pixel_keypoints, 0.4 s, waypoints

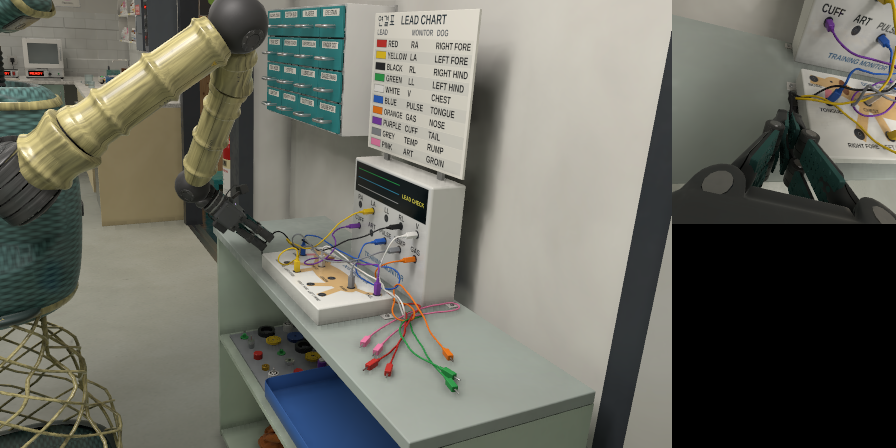R -191 41 1599, 72 59 36, 23 28 -93, 3. Base. Camera 1328, 4 -96 -29

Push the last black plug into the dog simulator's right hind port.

R410432510443472511444474516 B500500500
